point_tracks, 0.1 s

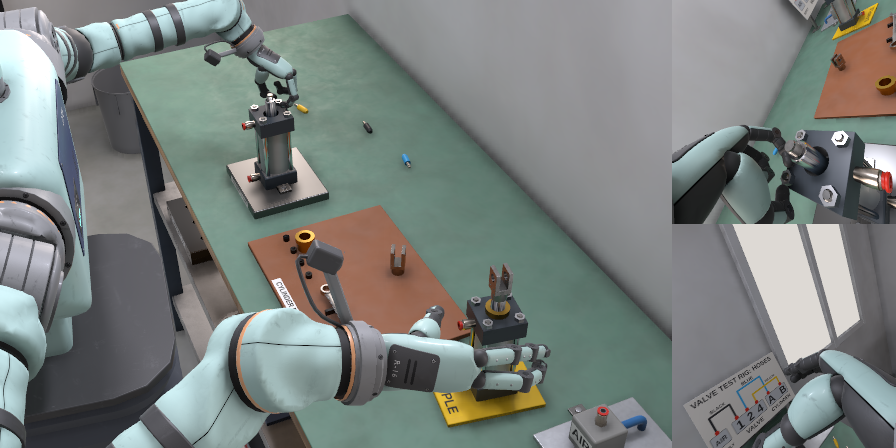R 127 95 799, 57 -16 81, 80 32 -50, 81, tips 13 -10 103, 18 89 104, 3 90 105. L -105 -221 1733, 3 78 62, -98 -9 16, 3, tips 5 -28 90, 24 -49 92, 6 -37 60. Base. Camera 1066, -3 -78 -62
0: (413.7, 375.9, 0.702)
1: (434.0, 312.5, 0.824)
2: (538.2, 357.5, 0.773)
3: (0.013, -0.010, 0.103)
4: (0.018, 0.089, 0.104)
5: (0.003, 0.090, 0.105)
10: (273.9, 45.1, 1.658)
11: (272.3, 103.0, 1.735)
12: (284.4, 103.9, 1.731)
13: (0.005, -0.028, 0.090)
14: (0.024, -0.049, 0.092)
15: (0.006, -0.037, 0.060)
base: (0.000, 0.000, 0.000)

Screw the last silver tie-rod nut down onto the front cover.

0: (414.1, 375.5, 0.702)
1: (434.3, 312.3, 0.824)
2: (538.5, 357.2, 0.774)
10: (274.1, 45.1, 1.658)
11: (271.2, 102.9, 1.736)
12: (285.8, 104.0, 1.731)
13: (0.011, -0.025, 0.090)
14: (0.018, -0.054, 0.092)
15: (0.006, -0.037, 0.059)
